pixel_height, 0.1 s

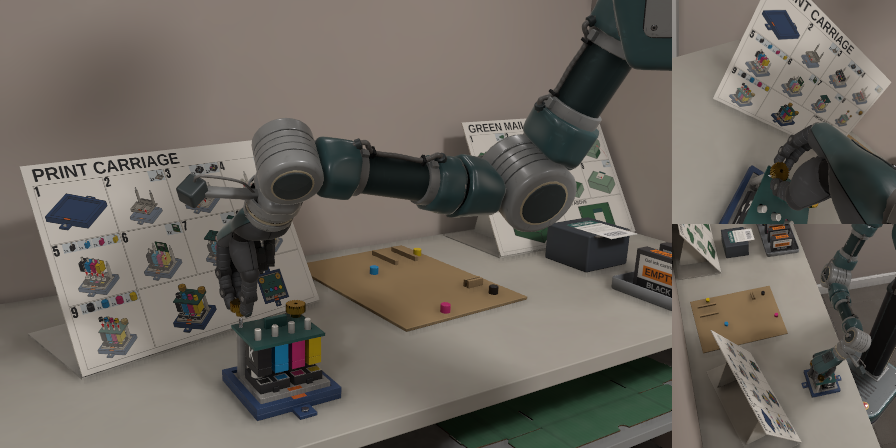R -116 327 825, 0 100 0, -49 0 87, 15, tips 15 31 124, 24 61 126, 6 60 125, -10 43 56, -22 42 51. Base. Camera 445, 0 26 97, 100 -1 0

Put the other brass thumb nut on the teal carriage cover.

R240302116501500500485t502520494i498489497m500491496r500500500l500500500 B500500500
